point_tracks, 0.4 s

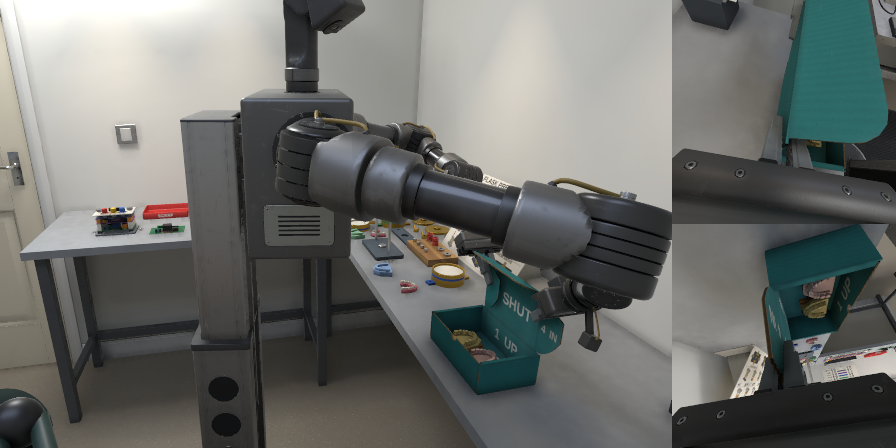R 410 184 930, -16 45 88, -97 8 -22, 3. L 367 130 1083, 16 89 -43, -97 7 -22, 7. Base. Camera 624, 0 -95 -32
0: (575.6, 295.7, 0.825)
1: (543.5, 313.7, 0.933)
2: (533.6, 315.0, 0.928)
10: (476.5, 232.5, 1.134)
11: (486.3, 279.1, 1.080)
12: (496.6, 277.9, 1.086)
base: (0.000, 0.000, 0.000)

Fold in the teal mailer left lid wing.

0: (575.7, 296.1, 0.825)
1: (543.1, 314.1, 0.933)
2: (534.2, 315.3, 0.928)
10: (477.6, 232.7, 1.134)
11: (489.0, 279.2, 1.081)
12: (496.7, 278.3, 1.085)
